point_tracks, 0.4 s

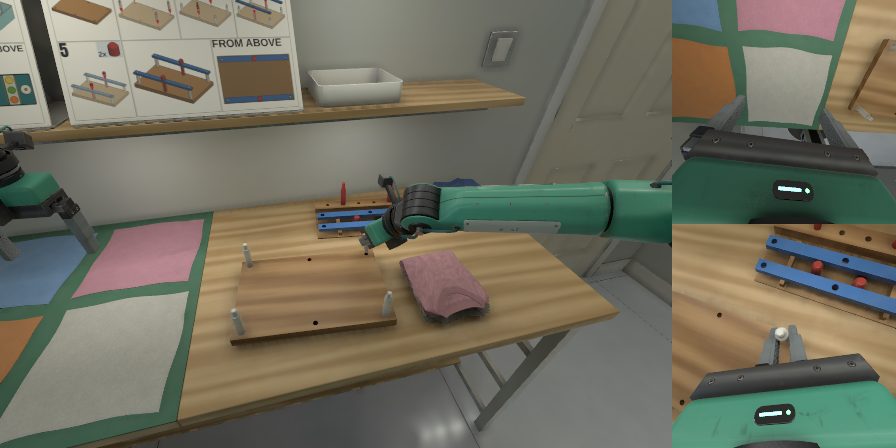R 78 36 701, -37 31 88, 80 -37 47, 15. L -455 38 456, 0 79 62, 99 -8 10, 110. Base. Head -7 38. Camera 532, 0 -79 -61
0: (393.8, 222.8, 0.596)
1: (361.3, 240.7, 0.693)
2: (371.9, 235.1, 0.709)
10: (-6.1, 181.0, 0.382)
11: (93.1, 243.6, 0.463)
12: (4.4, 250.7, 0.450)
base: (0.000, 0.000, 0.000)
head: (-0.118, 0.658)

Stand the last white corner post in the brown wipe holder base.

0: (392.9, 226.4, 0.603)
1: (363.0, 242.4, 0.703)
2: (369.3, 239.1, 0.713)
10: (-6.3, 181.1, 0.383)
11: (92.9, 243.7, 0.463)
12: (4.2, 250.7, 0.450)
